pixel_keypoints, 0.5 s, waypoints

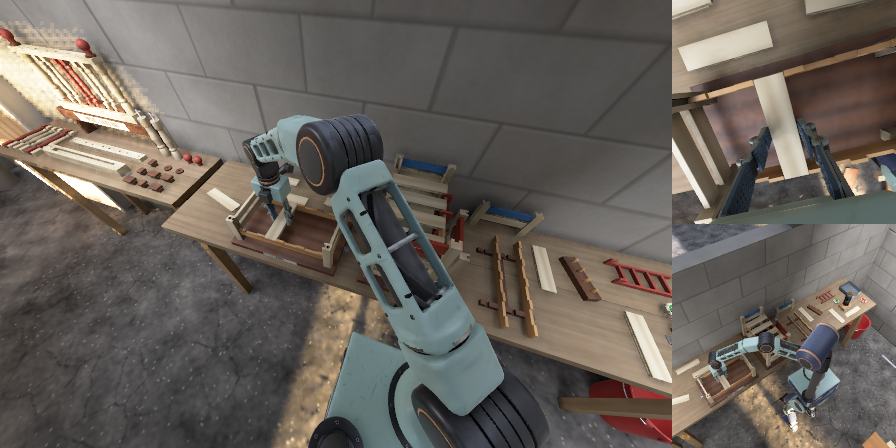R -195 -24 799, 0 60 80, 95 26 -19, 47. Base. Camera 713, 0 -61 -80

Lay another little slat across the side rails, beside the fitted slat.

R438445473436478478455487474 B500500500
